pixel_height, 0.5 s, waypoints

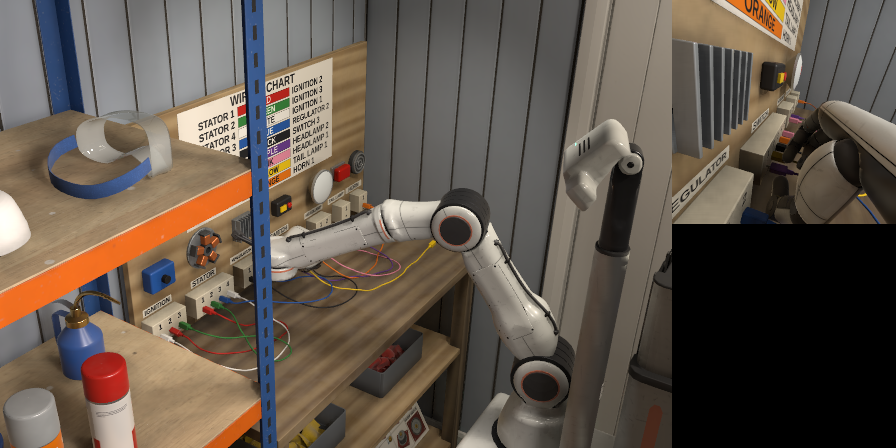R -119 962 1694, -23 82 52, 56 -33 76, 11, tips 24 43 155, 25 88 157, 9 62 105, -14 57 93, -30 56 85. Base. Camera 1011, 0 45 89, 100 -1 0

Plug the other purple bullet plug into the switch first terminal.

R287266049500500500497t500502499i500499499m500500500r500500500l500500500 B500500500
